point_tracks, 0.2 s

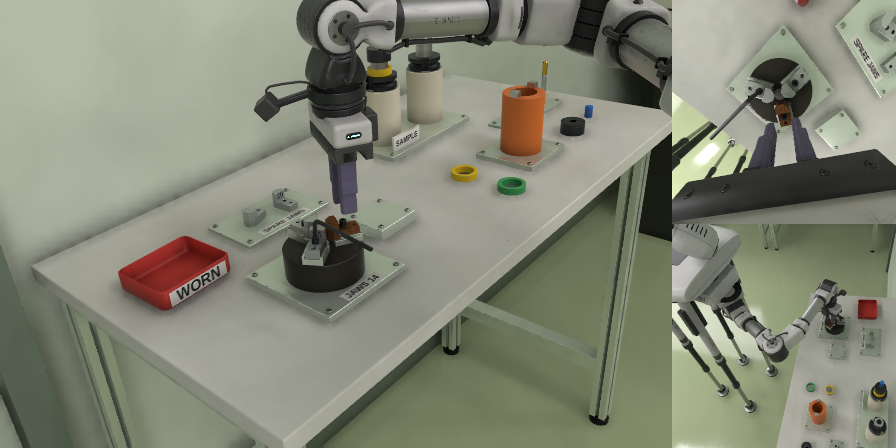R 11 -33 877, 7 87 48, -30 -44 84, 22. Base. Camera 503, -8 -87 -48
0: (337.0, 108.8, 0.818)
1: (348.8, 204.7, 0.859)
2: (338.6, 191.0, 0.895)
base: (0.000, 0.000, 0.000)

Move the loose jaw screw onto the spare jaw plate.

0: (336.9, 121.7, 0.826)
1: (348.7, 216.1, 0.867)
2: (338.5, 202.2, 0.902)
